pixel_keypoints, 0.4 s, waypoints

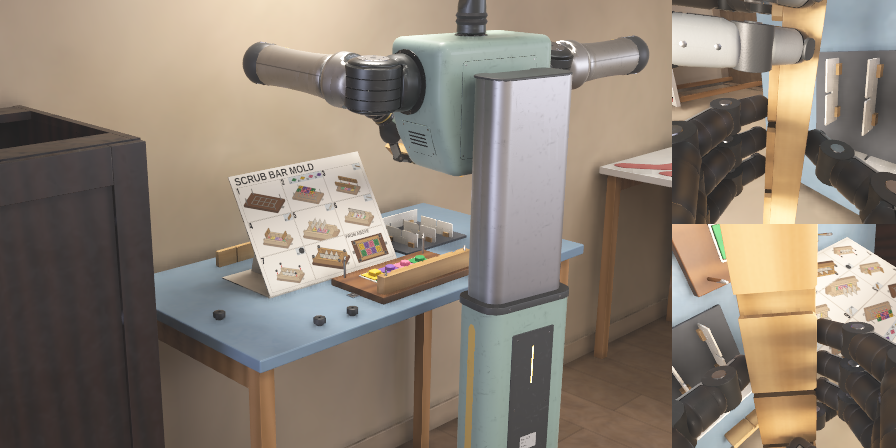R 276 -166 2479, -63 76 -14, -59 -58 -56, 36, tips 0 -28 144, 23 26 146, 0 26 146, -23 26 146. L 217 -190 2539, 60 57 56, -60 78 -16, 21, tips 0 21 145, 23 -18 147, 0 -18 147, -23 -17 147. Base. Camera 1638, -1 -96 -28

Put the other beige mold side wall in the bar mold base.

R633352500609411499600394501t500499500r500500500 L555350501577398501582388500t500477489i500513495m500513495r500514494 B500500500
